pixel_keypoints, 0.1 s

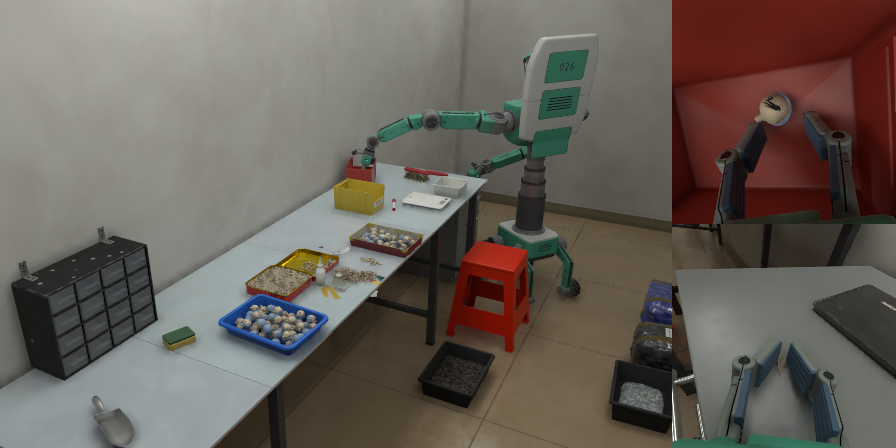R 791 -262 3987, -83 51 -22, -43 -35 83, 9. L 141 -271 3587, -31 90 30, 12 -27 95, 40. Base. Camera 1346, -1 -92 -39

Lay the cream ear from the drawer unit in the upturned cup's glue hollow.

R637423500623437502622436498 L530398500 B500500500
